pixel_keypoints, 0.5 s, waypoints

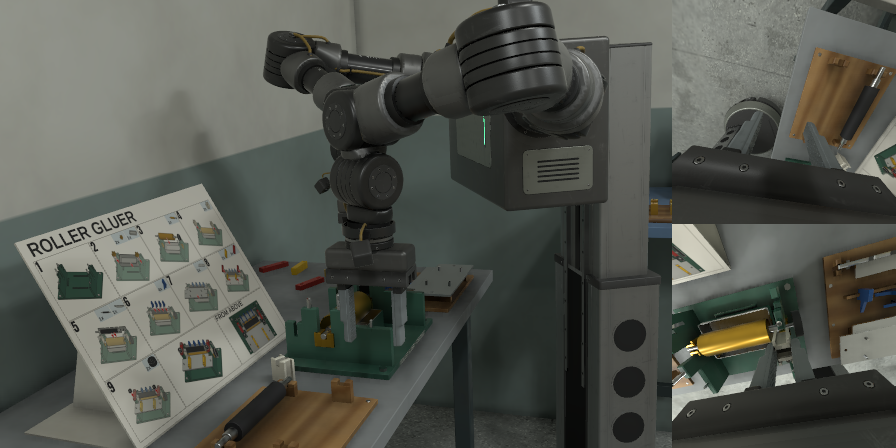R 52 59 1502, 7 97 21, 38 -22 90, 20. L 51 146 1031, 6 98 21, -93 -2 37, 58. Base. Camera 527, -7 -97 -21

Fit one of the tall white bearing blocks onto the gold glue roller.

R522460502523553505528547499 L532532500 B500500500
